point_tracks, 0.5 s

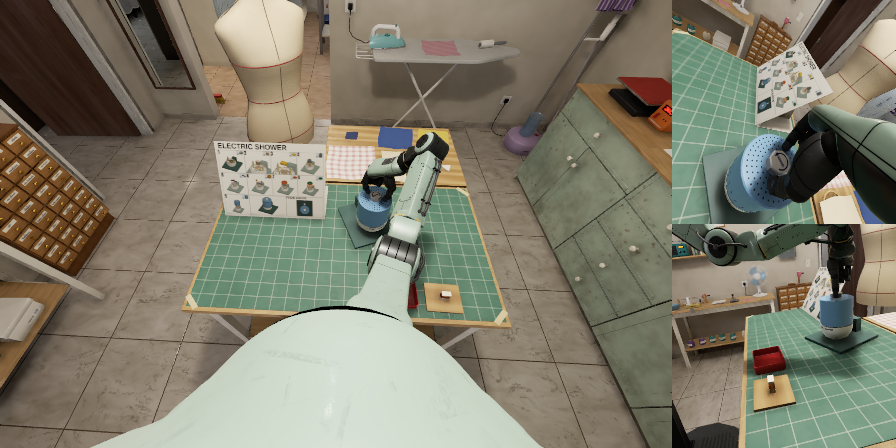R 142 -107 927, 0 58 81, -85 -43 31, 30, tips 20 22 148, 20 89 150, 8 53 82, -14 50 73. Camera 1750, 0 -58 -81
0: (380.3, 166.5, 0.830)
1: (381.9, 195.3, 0.920)
2: (369.1, 189.7, 0.935)
3: (0.020, 0.022, 0.148)
4: (0.020, 0.089, 0.150)
5: (0.008, 0.053, 0.082)
6: (-0.014, 0.050, 0.073)

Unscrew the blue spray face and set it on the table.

0: (380.0, 166.7, 0.831)
1: (377.8, 197.8, 0.914)
2: (372.9, 187.6, 0.942)
3: (0.019, 0.022, 0.148)
4: (0.020, 0.090, 0.150)
5: (0.008, 0.052, 0.089)
6: (-0.014, 0.048, 0.079)
